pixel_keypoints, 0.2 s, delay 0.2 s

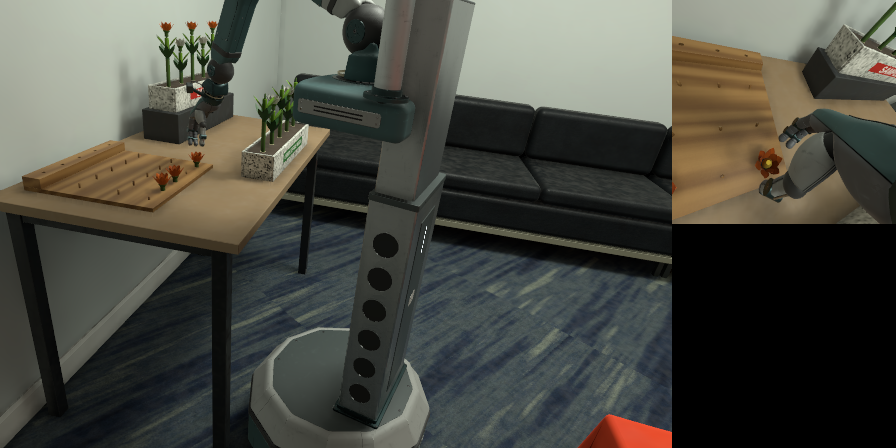R -429 -255 1435, -10 99 13, -59 -16 79, 62, tips 15 8 124, 24 86 125, 6 85 125. Base. Camera 1281, 11 -90 -43

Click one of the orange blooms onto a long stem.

R362321499365380496355380501t500500500i500500500m500500500 B500500500
